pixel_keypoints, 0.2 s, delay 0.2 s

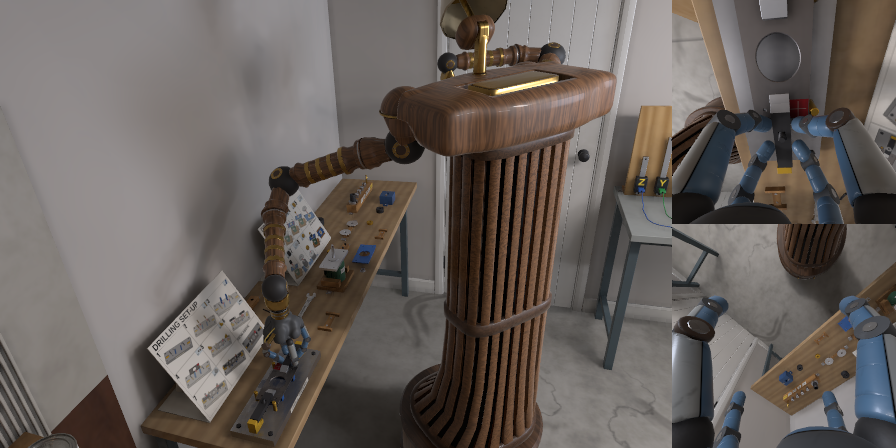R 477 -402 2131, 9 88 46, -94 -8 33, 195, tips 0 -110 179, 109 0 179, 0 109 179, -109 0 179. L -155 438 1642, 11 86 49, -91 28 -29, 39, tips 0 29 176, 32 -5 177, 3 -30 177, -27 4 176. Base. Camera 1195, -8 -88 -46

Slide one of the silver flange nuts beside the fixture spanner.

R609318500 L445629505441676505461666505t500504502i501503501m498498501r495497502 B500500500
